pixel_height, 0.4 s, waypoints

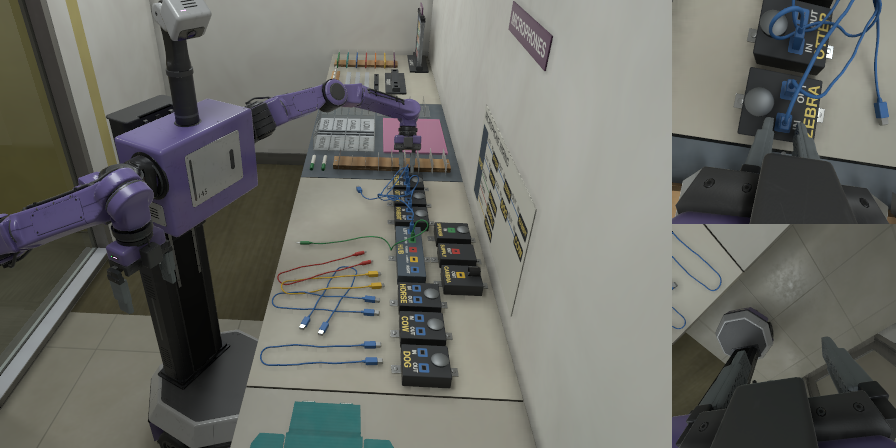R -360 661 793, 0 100 0, -53 0 -85, 94. L 255 892 1747, -3 87 -49, -100 0 7, 28. Base. Camera 951, 0 54 84, 100 0 0

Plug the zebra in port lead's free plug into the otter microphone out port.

R147289290 L406166068500500500500 B500500500
